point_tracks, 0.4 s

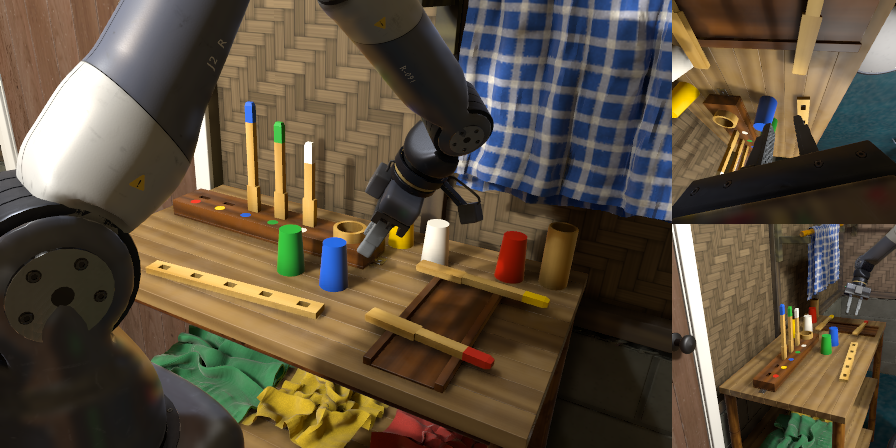R 49 21 791, -40 64 65, -28 59 -75, 30. Base. Camera 466, 2 -92 -40
0: (411.0, 179.3, 0.713)
1: (373.4, 227.5, 0.810)
2: (365.4, 249.1, 0.772)
base: (0.000, 0.000, 0.000)

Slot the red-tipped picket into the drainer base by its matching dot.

0: (493.8, 237.6, 0.661)
1: (434.3, 272.7, 0.760)
2: (417.8, 289.4, 0.723)
